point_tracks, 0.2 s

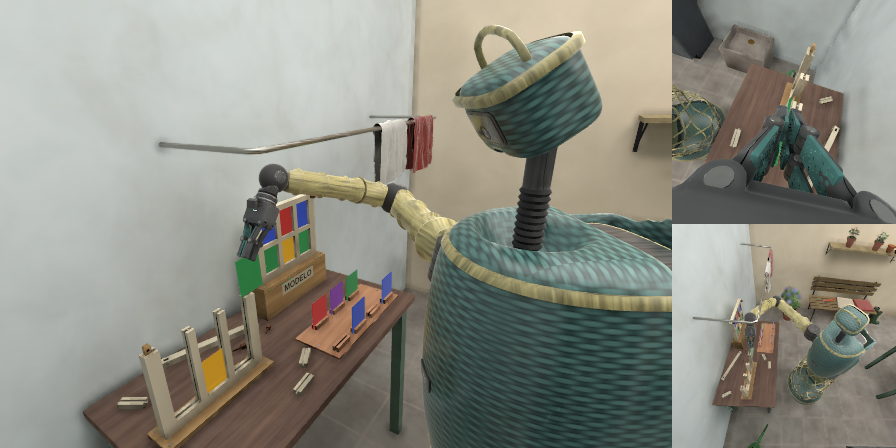R -246 81 988, -27 93 -23, -85 -12 52, 3. Base. Camera 801, -3 -94 -34
0: (260.7, 212.2, 1.016)
1: (249.9, 252.7, 0.982)
2: (244.0, 251.4, 0.994)
base: (0.000, 0.000, 0.000)

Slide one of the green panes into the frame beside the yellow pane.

0: (245.3, 213.3, 0.977)
1: (231.8, 255.1, 0.941)
2: (226.7, 253.8, 0.952)
